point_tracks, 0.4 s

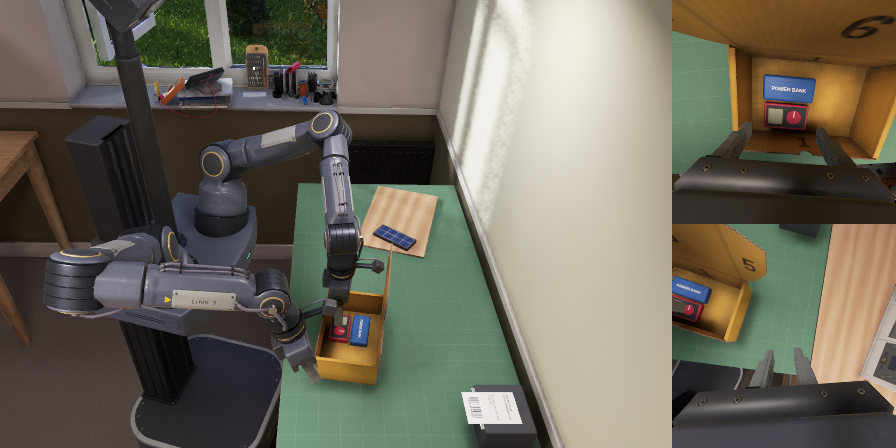R -46 296 1046, 32 77 55, 25 49 -83, 28. L 14 210 1323, 0 78 62, -14 61 -78, 91. Base. Camera 1078, 2 -78 -62
0: (290.4, 330.5, 0.980)
1: (309.6, 361.3, 1.066)
2: (314.7, 378.4, 1.026)
10: (340.6, 271.3, 1.248)
11: (337.3, 322.1, 1.279)
12: (343.2, 289.9, 1.366)
base: (0.000, 0.000, 0.000)

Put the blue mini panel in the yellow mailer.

0: (290.6, 330.3, 0.980)
1: (309.7, 361.1, 1.065)
2: (314.9, 378.2, 1.026)
10: (343.3, 238.2, 1.287)
11: (338.3, 287.0, 1.322)
12: (347.2, 260.2, 1.401)
